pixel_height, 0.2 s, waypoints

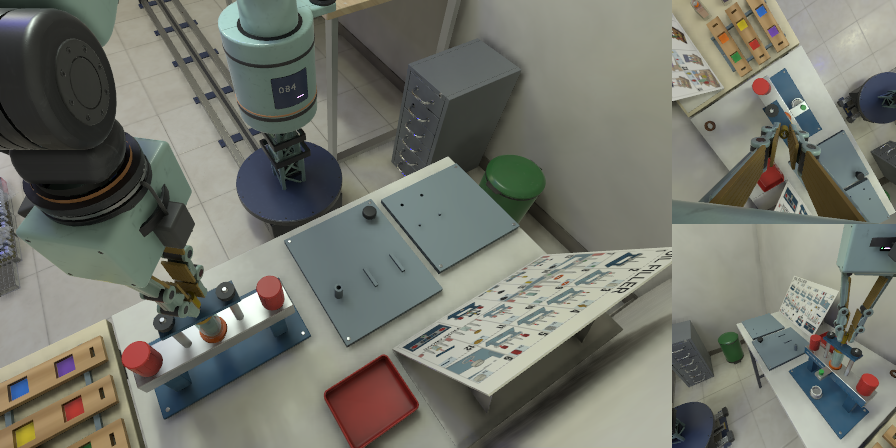R -202 495 212, 0 100 0, 17 0 99, 17. Base. Camera 764, 0 83 56, 100 0 0

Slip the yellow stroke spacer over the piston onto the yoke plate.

R188298260500500500493 B500500500
